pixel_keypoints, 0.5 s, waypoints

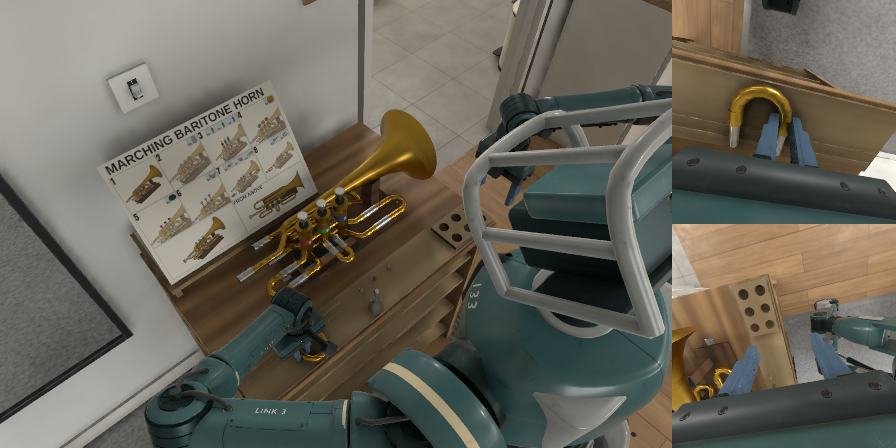R 346 -74 1076, 4 61 79, 65 59 -49, 66. L -76 276 1078, 3 59 80, -76 53 -37, 15. Base. Camera 1037, -3 -60 -80

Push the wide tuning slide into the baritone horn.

R670388500 L452621439453666447463655443 B500500500
